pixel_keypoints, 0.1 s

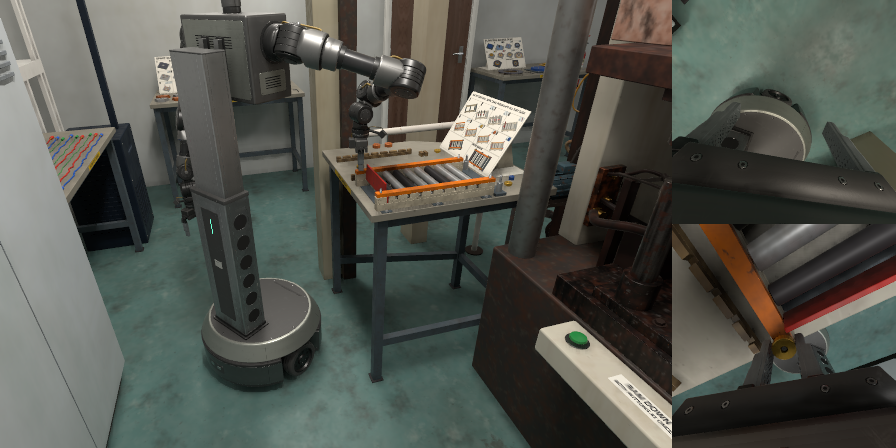R 98 -229 1670, 3 88 48, 1 48 -88, 29. L -673 21 2049, 2 88 48, 49 -43 76, 110. Base. Camera 1549, -2 -88 -48

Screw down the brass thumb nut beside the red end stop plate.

R524368500525410496521415505 L357472500
